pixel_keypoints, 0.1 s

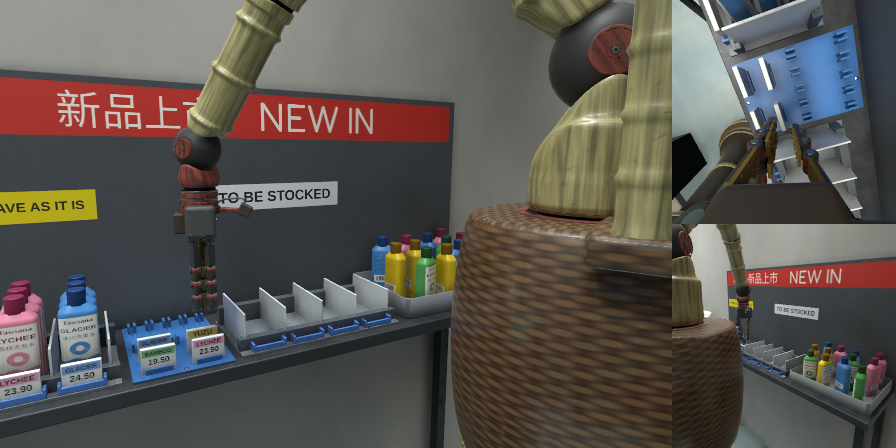R -245 140 839, 0 99 16, -25 -15 96, 22. Base. Camera 368, 0 -99 -16

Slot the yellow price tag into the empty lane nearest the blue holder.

R362525490367624492363613489 B500500500
